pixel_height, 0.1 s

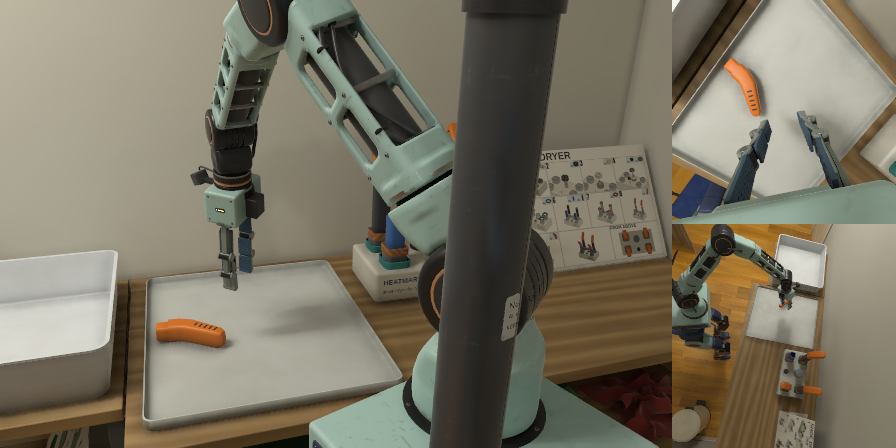R -176 466 983, -3 98 18, 33 -16 93, 48. Base. Camera 608, 0 35 94, 100 -1 0

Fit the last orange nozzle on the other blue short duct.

R212284120493503512500 B500500500
